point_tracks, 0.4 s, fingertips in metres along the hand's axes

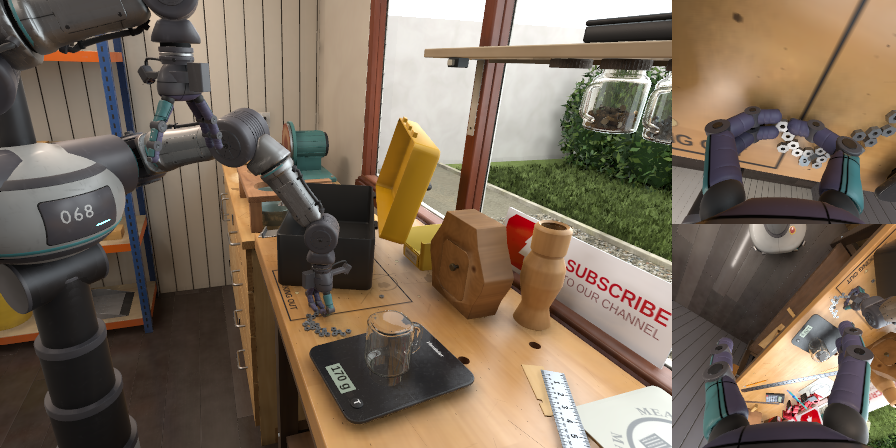R -186 -96 511, -3 93 37, 46 -31 83, 83, tips 0 -50 96, 8 49 97, -8 49 97. L -30 177 813, -3 93 36, 53 32 -79, 5, tips 0 8 83, 8 -7 84, -8 -8 84. Camera 462, 3 -93 -37
0: (174.2, 40.5, 0.467)
1: (150.7, 153.2, 0.468)
2: (214.4, 139.9, 0.554)
3 thumb: (0.000, -0.050, 0.096)
4 index: (0.008, 0.049, 0.097)
5 middle: (-0.008, 0.049, 0.097)
10: (320.8, 257.7, 0.770)
11: (322.8, 315.4, 0.804)
12: (316.6, 309.2, 0.823)
13 thumb: (0.000, 0.008, 0.083)
14 index: (0.008, -0.007, 0.084)
15 middle: (-0.008, -0.008, 0.084)

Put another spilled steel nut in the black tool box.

0: (174.3, 40.6, 0.467)
1: (150.8, 153.3, 0.468)
2: (214.4, 140.0, 0.554)
10: (320.8, 252.4, 0.766)
11: (322.6, 310.3, 0.801)
12: (316.9, 304.7, 0.819)
13 thumb: (0.000, 0.007, 0.083)
14 index: (0.008, -0.006, 0.083)
